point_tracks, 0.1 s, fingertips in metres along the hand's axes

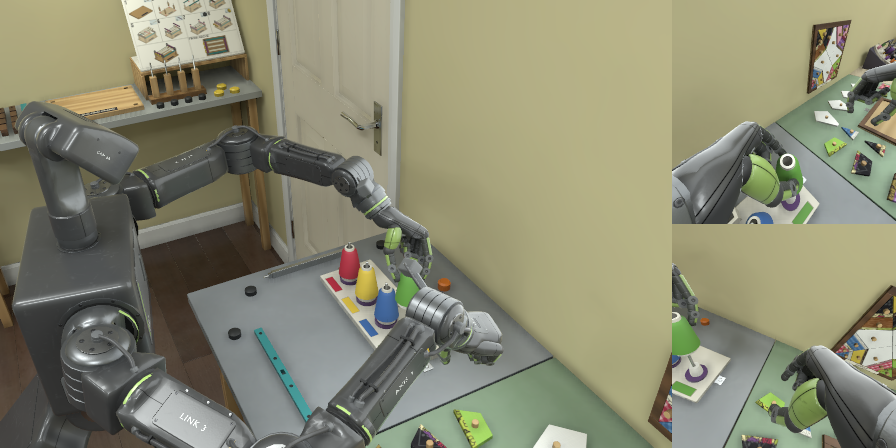R 208 215 1089, -9 64 76, 91 -25 32, 23, tips 15 20 124, 15 73 125, 7 43 74, -10 40 66, -22 39 59. L 142 99 1261, 3 100 1, -100 3 -1, 20, tips 15 -22 124, 15 -70 125, 6 -45 63, -10 -43 56, -22 -42 51. Base. Camera 978, -3 -84 -55
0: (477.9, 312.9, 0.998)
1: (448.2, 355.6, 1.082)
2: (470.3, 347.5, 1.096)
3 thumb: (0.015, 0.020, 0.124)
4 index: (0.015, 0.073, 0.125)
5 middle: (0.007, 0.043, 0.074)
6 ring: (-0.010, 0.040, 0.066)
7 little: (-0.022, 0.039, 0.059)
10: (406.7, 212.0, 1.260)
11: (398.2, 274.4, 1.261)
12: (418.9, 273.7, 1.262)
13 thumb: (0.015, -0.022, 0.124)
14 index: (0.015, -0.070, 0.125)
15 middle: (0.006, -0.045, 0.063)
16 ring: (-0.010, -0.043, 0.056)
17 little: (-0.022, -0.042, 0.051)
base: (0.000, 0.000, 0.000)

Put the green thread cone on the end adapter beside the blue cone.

0: (478.0, 312.9, 0.998)
1: (448.2, 355.7, 1.082)
2: (470.5, 347.5, 1.096)
3 thumb: (0.016, 0.020, 0.124)
7 little: (-0.021, 0.039, 0.060)
10: (406.6, 214.4, 1.262)
11: (402.1, 276.4, 1.264)
12: (414.8, 276.0, 1.264)
13 thumb: (0.016, -0.033, 0.122)
14 index: (0.016, -0.059, 0.123)
17 little: (-0.022, -0.042, 0.050)
